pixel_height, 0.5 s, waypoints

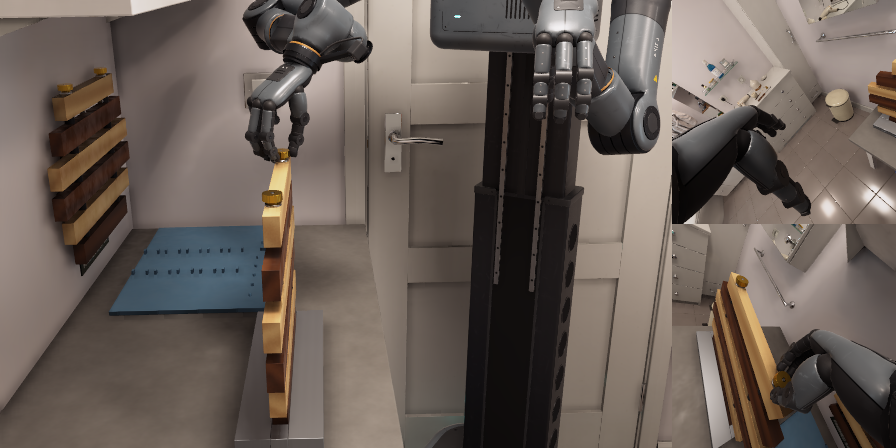R -90 275 1145, 0 100 1, -75 1 -66, 25, tips 17 26 124, 25 67 124, 6 67 125, -13 41 57. L 263 163 918, 0 100 0, 23 0 97, 96, tips 17 13 122, 29 -106 123, 6 -107 125, -18 -107 121. Camera 627, -1 33 94, 100 2 0

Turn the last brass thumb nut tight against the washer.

R281148353499406500493t500504500i500500500m500494500r500499510 L548100464500500500500
